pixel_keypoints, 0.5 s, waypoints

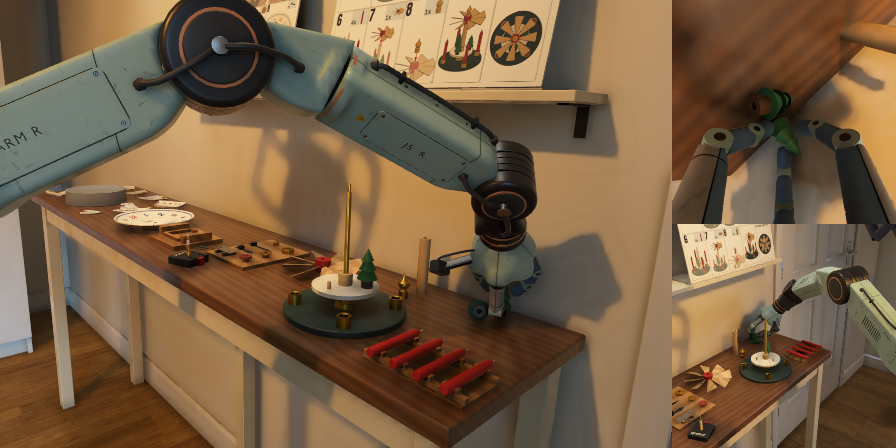R 257 108 776, 24 62 74, 34 -77 54, 30, tips 0 -22 146, 20 12 147, -20 12 147. Base. Camera 305, 4 -97 -22

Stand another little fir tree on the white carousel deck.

R664534499661615506664589493t500509501i491495500m508496500 B500500500
